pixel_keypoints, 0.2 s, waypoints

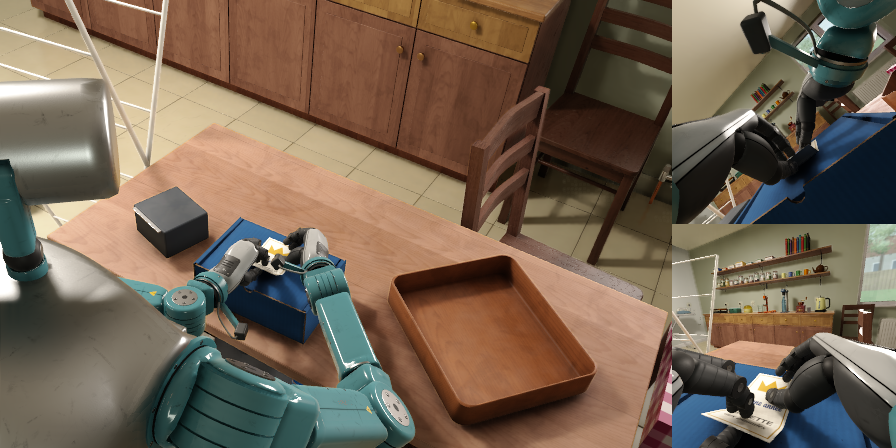R -100 53 1336, -64 13 76, 46 -73 51, 23, tips 18 28 124, 21 67 126, 5 67 126. L -146 79 1289, 27 13 95, -34 94 -4, 4, tips 15 -36 124, 21 -55 124, 4 -56 125. Base. Camera 1778, 9 -76 -65

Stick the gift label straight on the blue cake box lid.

R486534505442558503454530506t496499500i500500500m499500500 L397553498420572498425549498t500503500i500496500m500496500 B500500500
